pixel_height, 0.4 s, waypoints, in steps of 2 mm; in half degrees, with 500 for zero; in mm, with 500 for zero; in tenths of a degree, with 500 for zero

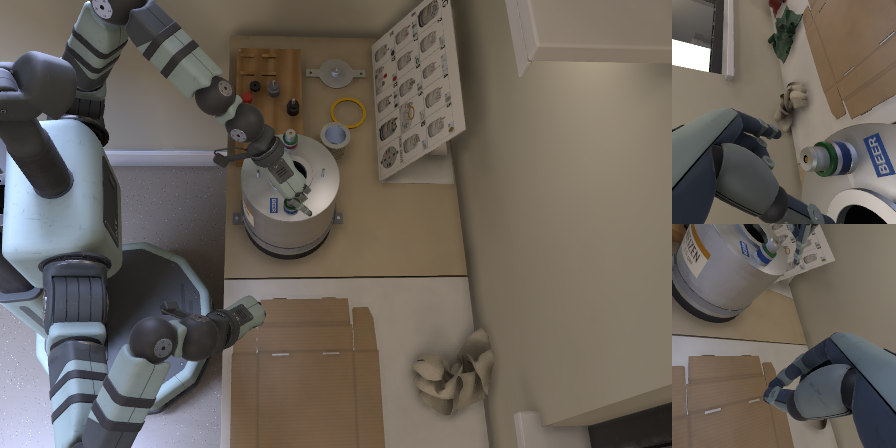R -60 1216 329, 0 100 0, 74 0 68, 0, tips 13 37 104, 14 46 105, 5 37 57, -8 35 50. L 28 1218 595, 31 93 19, -54 1 84, 60, tips 13 10 103, 13 -89 104, 5 -37 62, -8 -33 56. Base. Camera 2264, 8 91 40, 100 -9 0

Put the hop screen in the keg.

R243320524500500500501t500502499i500497499m500500500r500500500 L308157534496500507499t500500500i500500500m500500500r500500499 B500500500
